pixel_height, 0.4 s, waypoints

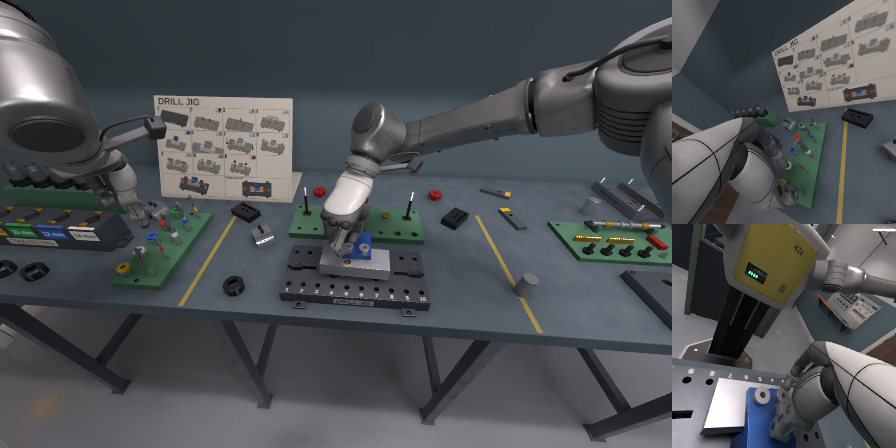R 23 370 362, -2 100 -5, -57 -5 -82, 8, tips 17 33 122, 19 67 124, 7 48 68, -11 46 61. L -341 274 352, 0 100 0, 64 0 -77, 15, tips 15 -28 134, 16 -73 135, 7 -47 80, -11 -43 71. Base. Head 5 40. Camera 466, 0 65 76, 100 0 0

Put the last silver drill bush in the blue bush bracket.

R346247096500500500501t500499500i500501500m500500500r500499501 L139212192500500500499t500500500i500501500m500501500r500500500 B500500500
